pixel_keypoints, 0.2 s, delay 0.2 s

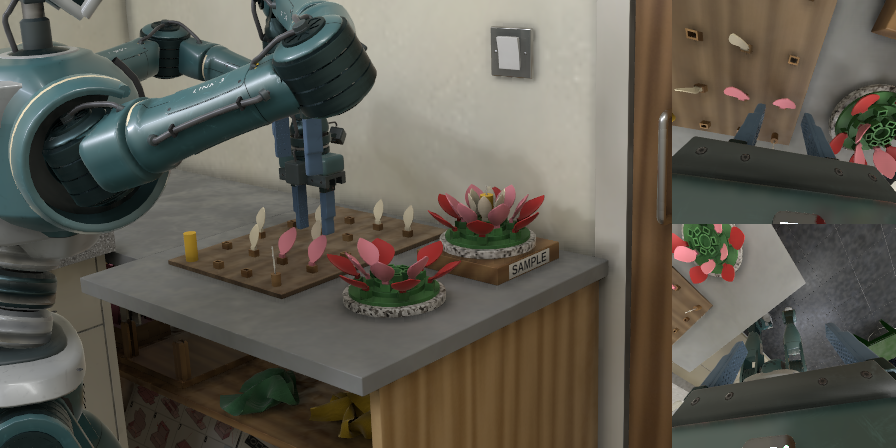R -49 -88 1453, 6 96 28, 36 24 -90, 110. L -35 0 1855, 6 96 28, 70 16 -69, 51. Base. Camera 1472, -6 -96 -28

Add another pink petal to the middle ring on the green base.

L475417503494528503464516503 B500500500
